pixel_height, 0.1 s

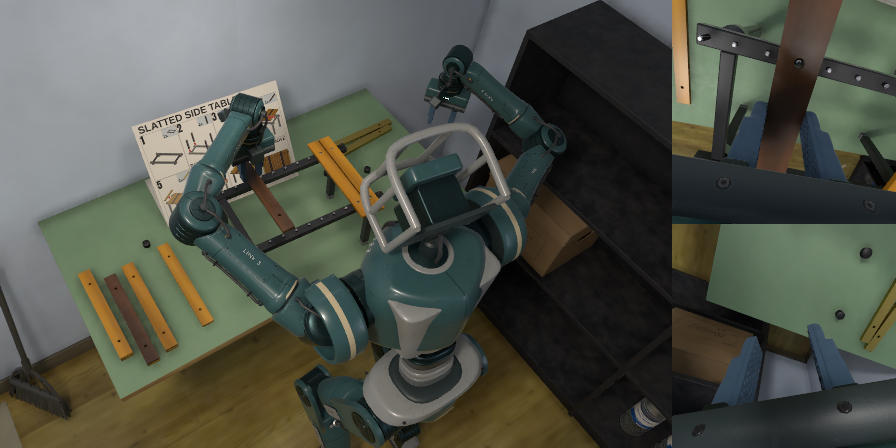R 367 1143 1188, 0 100 1, -93 0 36, 42. L -129 1125 957, -1 100 -1, 84 1 54, 31. Base. Camera 1416, 6 81 59, 100 -7 0

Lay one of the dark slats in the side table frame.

R439121273 L275164289501501499469
